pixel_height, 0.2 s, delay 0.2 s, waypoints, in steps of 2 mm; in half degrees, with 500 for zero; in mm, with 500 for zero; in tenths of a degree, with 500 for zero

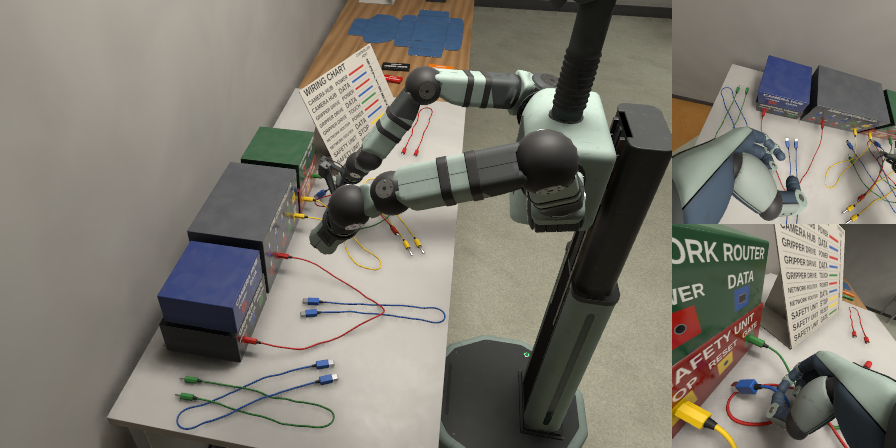R -15 1024 1363, -49 87 3, 31 14 94, 0, tips 15 30 91, 16 42 92, 6 37 57, -8 34 51. L -8 716 833, 29 52 80, 69 -69 20, 14, tips 14 -21 90, 14 -58 91, 5 -36 62, -8 -33 55. Base. Camera 1867, -1 65 76, 100 1 0

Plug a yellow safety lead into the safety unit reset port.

R335184428499500499501t501508496i502492495m500500498r500500499 L335226576500500500499t500499500i500500500m501500500r500500501 B500500500
